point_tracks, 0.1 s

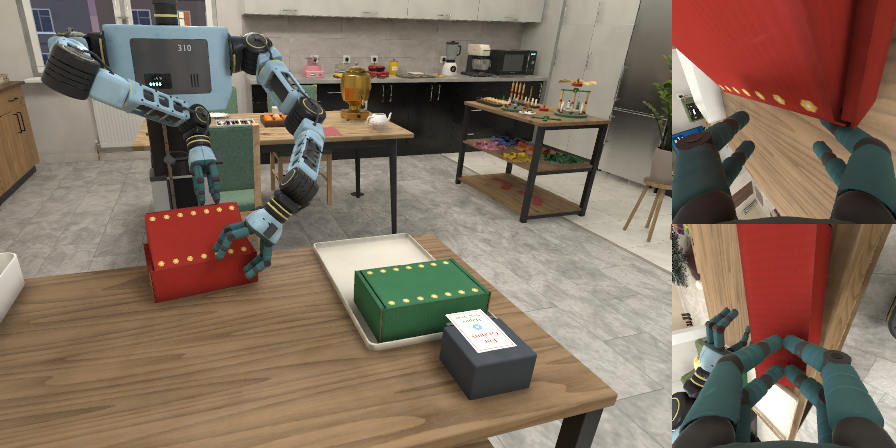R -323 -66 1153, 24 95 -20, -35 28 90, 0, tips 19 -9 131, 19 7 131, -19 7 131, -19 -8 131. L -228 82 1018, -66 75 0, 65 56 51, 73, tips 18 45 131, 19 -44 131, -19 -42 131, -19 42 131. Base. Camera 1371, 2 -92 -40
0: (199.8, 153.8, 1.177)
1: (208.6, 195.8, 1.144)
2: (207.8, 198.4, 1.162)
3: (0.019, -0.009, 0.131)
4: (0.019, 0.007, 0.131)
5: (-0.019, 0.007, 0.131)
6: (-0.019, -0.008, 0.131)
10: (268.8, 219.4, 1.018)
11: (249.3, 270.1, 1.042)
12: (217.7, 248.5, 0.995)
13: (0.018, 0.045, 0.131)
14: (0.019, -0.044, 0.131)
15: (-0.019, -0.042, 0.131)
16: (-0.019, 0.042, 0.131)
base: (0.000, 0.000, 0.000)

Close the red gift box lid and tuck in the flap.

0: (200.1, 146.9, 1.172)
1: (208.5, 190.3, 1.147)
2: (207.6, 192.4, 1.166)
3: (0.019, -0.006, 0.130)
4: (0.019, 0.003, 0.130)
5: (-0.019, 0.004, 0.130)
6: (-0.019, -0.005, 0.130)
10: (265.5, 216.4, 1.015)
11: (245.5, 267.4, 1.035)
12: (214.8, 245.4, 0.997)
13: (0.019, 0.043, 0.131)
14: (0.019, -0.042, 0.131)
